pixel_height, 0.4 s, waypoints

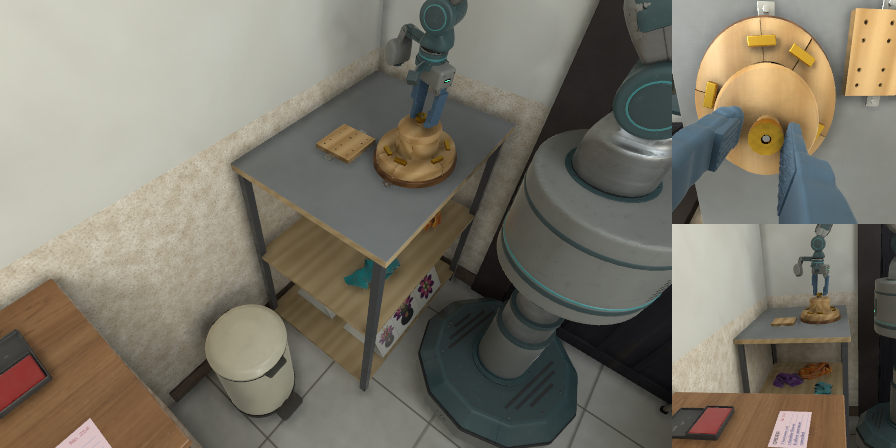R 204 569 881, -5 100 7, -55 -8 83, 38. Base. Camera 705, 0 75 67, 100 0 0

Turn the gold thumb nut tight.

R419101166500500500522 B500500500
